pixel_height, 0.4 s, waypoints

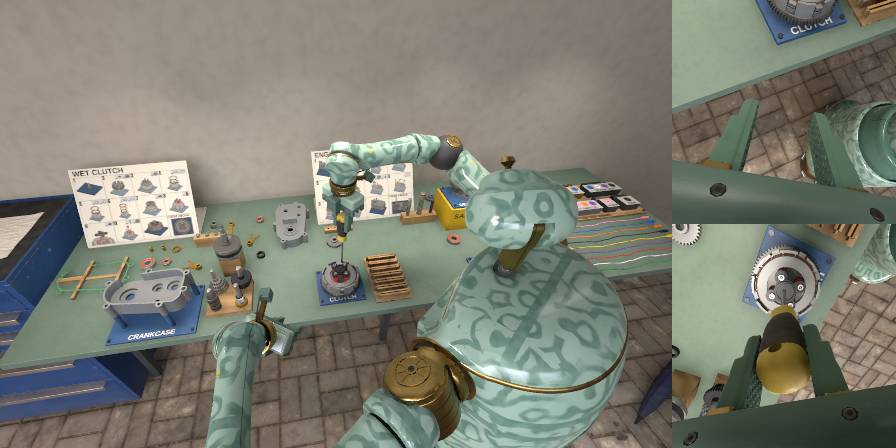R 14 583 652, -1 100 1, 72 1 -69, 32. L -121 691 399, 29 74 60, 90 0 -43, 42. Base. Camera 865, 0 67 75, 100 1 0

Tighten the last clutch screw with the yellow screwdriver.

R344220287500412498490 L288324174 B500500500
